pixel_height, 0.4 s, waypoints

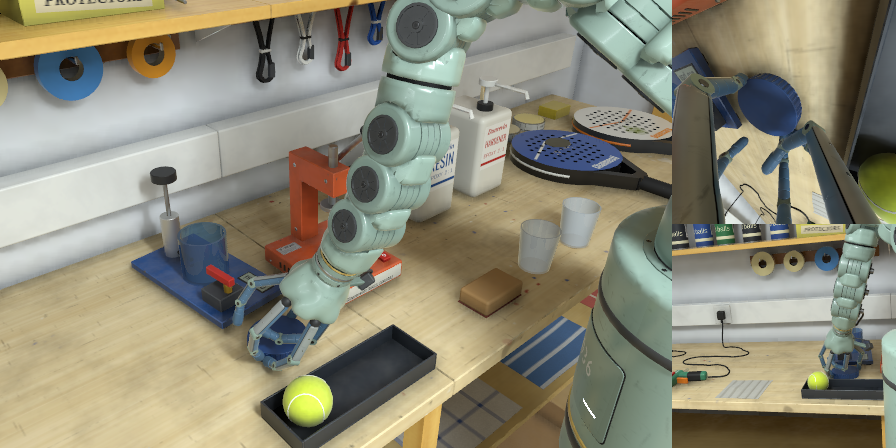R -94 622 705, -48 86 16, -32 0 -95, 61, tips 0 -89 189, -33 11 144, 6 8 191, -6 9 192, -62 -20 192. Camera 638, 1 49 87, 100 -1 0

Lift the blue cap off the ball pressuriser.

R267352016500500500514t500497501i500500500m506508499r494508499l500500500
